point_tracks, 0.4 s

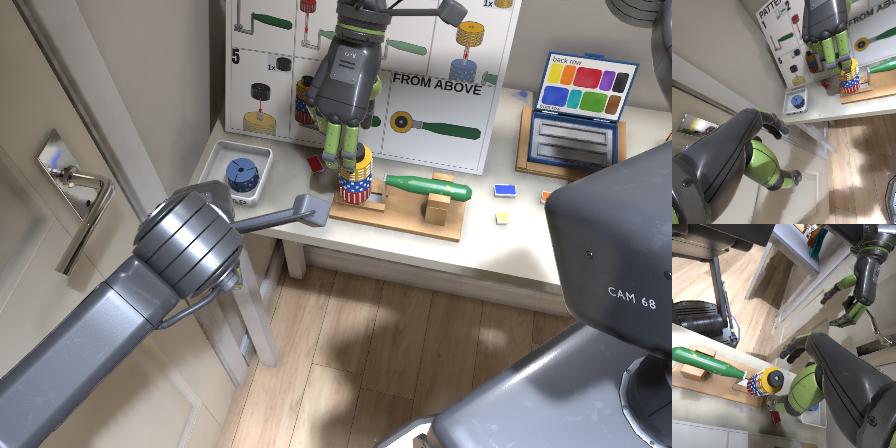R 26 -109 803, 5 52 85, -40 79 -46, 60, tips 14 9 124, 24 84 125, 6 84 125, -10 40 61, -21 39 55. L -122 30 683, 3 53 85, 28 81 -51, 60, tips 15 -9 125, 24 -84 125, 6 -84 126, -10 -40 66, -21 -39 60. Base. Camera 1567, -3 -53 -85
0: (352.3, 75.0, 0.701)
1: (365.7, 119.5, 0.821)
2: (342.6, 163.4, 0.785)
3: (0.014, 0.009, 0.124)
4: (0.024, 0.084, 0.125)
5: (0.006, 0.084, 0.125)
6: (-0.010, 0.040, 0.061)
7: (-0.021, 0.039, 0.055)
10: (204.4, 188.6, 0.581)
11: (234.0, 280.3, 0.662)
12: (220.3, 221.2, 0.703)
13: (0.015, -0.009, 0.125)
14: (0.024, -0.084, 0.125)
15: (0.006, -0.084, 0.126)
16: (-0.010, -0.040, 0.066)
17: (-0.021, -0.039, 0.060)
base: (0.000, 0.000, 0.000)

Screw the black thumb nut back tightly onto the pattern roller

0: (381.2, 58.0, 0.683)
1: (390.7, 105.8, 0.804)
2: (368.0, 150.7, 0.767)
3: (0.015, 0.009, 0.124)
5: (0.006, 0.085, 0.125)
6: (-0.010, 0.040, 0.065)
7: (-0.021, 0.039, 0.059)
10: (204.3, 188.8, 0.581)
11: (233.9, 280.4, 0.662)
12: (220.2, 221.4, 0.703)
14: (0.024, -0.085, 0.125)
15: (0.007, -0.084, 0.126)
16: (-0.010, -0.040, 0.065)
